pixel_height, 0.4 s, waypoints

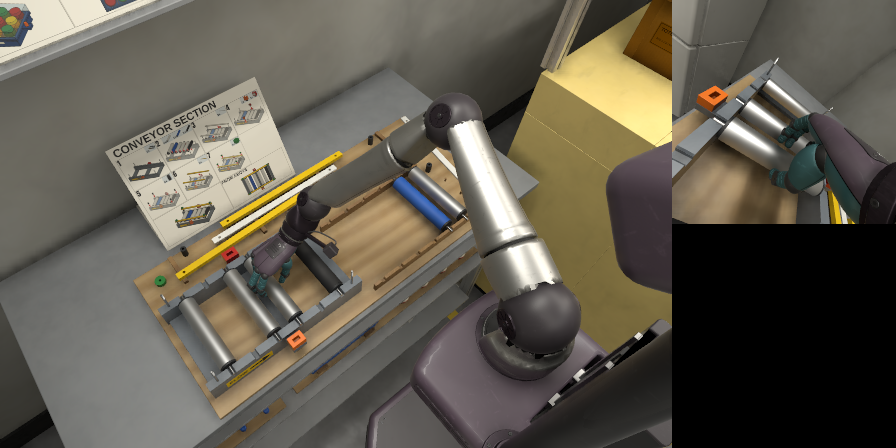R -161 1045 527, -14 99 -10, -77 -17 -62, 41, tips 15 19 124, 24 75 126, 7 75 125, -10 40 62, -22 40 58. Base. Camera 1130, -1 83 56, 100 1 0

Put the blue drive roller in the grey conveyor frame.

R292263120504500495500t500500500i500501500m500501500r500500503l500500502 B500500500
